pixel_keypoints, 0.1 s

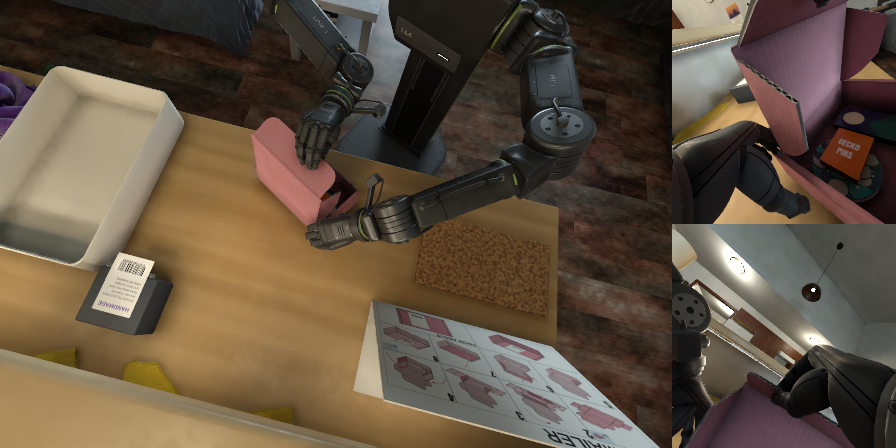R -37 -111 561, -30 92 26, -29 17 -94, 0, tips 13 34 104, 15 45 105, 5 45 106, -11 45 104, -23 42 92. L -19 2 682, -16 -2 99, 95 -28 15, 61, tips 12 -3 105, 17 -77 105, 4 -76 105, -11 -76 102, -23 -78 91. Base. Camera 711, 6 -30 -95

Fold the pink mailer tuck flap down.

R496319536481415533476414524t501503499i500501501m500499500r500498500l499501500 L499503500505494500475508501t500500500i501504501m500500500r500500500l500500500 B500500500
